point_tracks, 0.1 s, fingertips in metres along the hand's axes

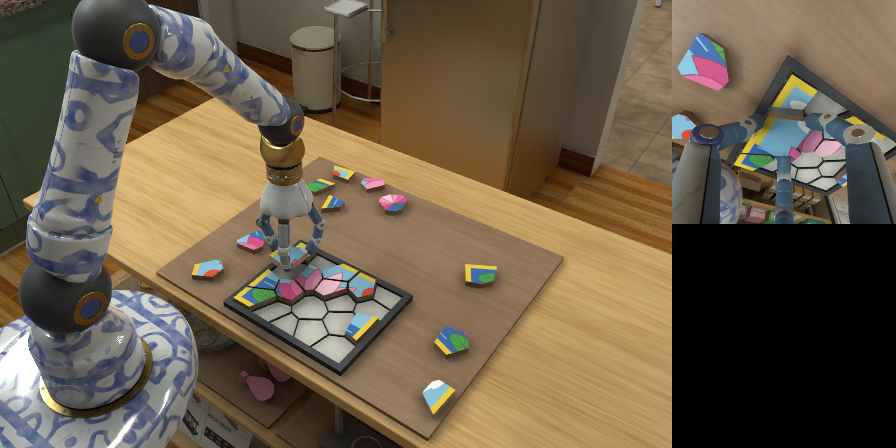R -80 49 1175, 3 84 54, 82 29 -50, 54, tips 0 -33 147, 30 18 147, -31 18 147. Base. Camera 828, -2 -78 -62
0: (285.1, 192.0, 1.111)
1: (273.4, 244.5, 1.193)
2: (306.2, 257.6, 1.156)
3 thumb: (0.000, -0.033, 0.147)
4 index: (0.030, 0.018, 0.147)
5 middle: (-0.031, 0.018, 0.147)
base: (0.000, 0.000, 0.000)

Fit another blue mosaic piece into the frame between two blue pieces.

0: (287.8, 192.3, 1.113)
1: (276.8, 246.2, 1.190)
2: (303.2, 257.2, 1.161)
3 thumb: (0.000, -0.024, 0.144)
4 index: (0.019, 0.011, 0.143)
5 middle: (-0.019, 0.011, 0.143)
